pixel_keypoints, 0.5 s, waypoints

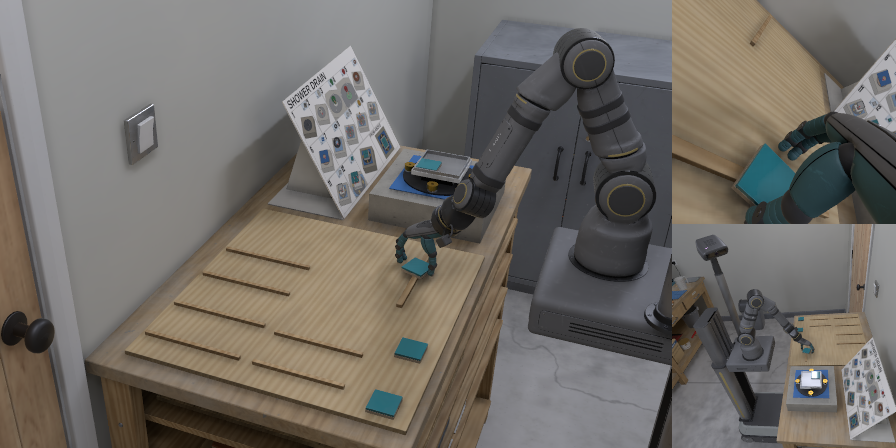R 162 81 1692, -3 86 51, -76 -35 55, 60, tips 13 3 105, 18 75 105, 3 75 105. Base. Camera 947, 2 -86 -50

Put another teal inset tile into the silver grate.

R583486502592571503565552500t500505500i500495500m500495500 B500500500
